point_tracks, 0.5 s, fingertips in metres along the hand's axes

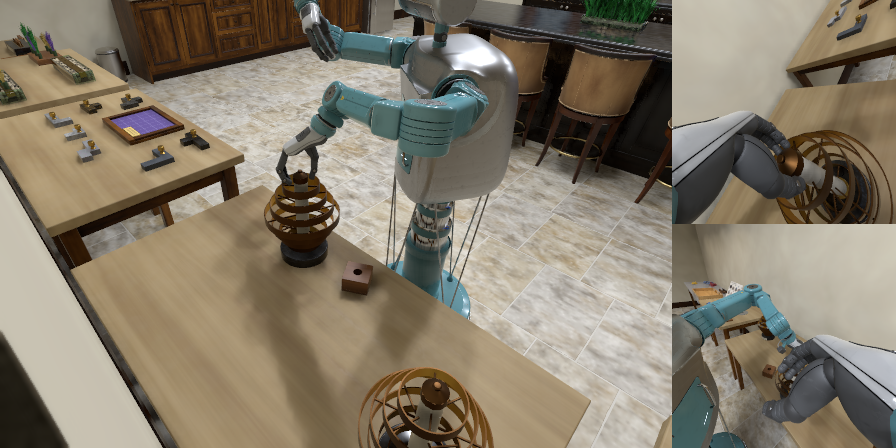R -13 -480 1097, 55 75 37, -28 58 -76, 46, tips 15 16 125, 21 77 126, 4 77 126. L -94 -123 1017, 0 79 61, 97 -16 21, 46, tips 15 -16 125, 21 -77 126, 4 -76 125. Base. Camera 1542, 1 -79 -61
0: (305.4, 10.0, 1.053)
1: (333.6, 48.0, 1.122)
2: (326.7, 53.9, 1.072)
3 thumb: (0.015, 0.016, 0.125)
4 index: (0.021, 0.077, 0.126)
5 middle: (0.004, 0.077, 0.126)
10: (296.1, 132.0, 0.943)
11: (311.2, 173.6, 1.024)
12: (286.2, 177.0, 1.010)
13 thumb: (0.015, -0.016, 0.125)
14 index: (0.021, -0.077, 0.126)
15 middle: (0.004, -0.076, 0.125)
base: (0.000, 0.000, 0.000)

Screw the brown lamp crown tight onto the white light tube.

0: (305.3, 10.1, 1.053)
1: (333.6, 48.0, 1.122)
2: (326.6, 54.0, 1.071)
10: (296.2, 132.3, 0.943)
11: (302.9, 169.4, 1.041)
12: (294.3, 182.1, 0.991)
14 index: (0.021, -0.077, 0.125)
15 middle: (0.004, -0.077, 0.125)
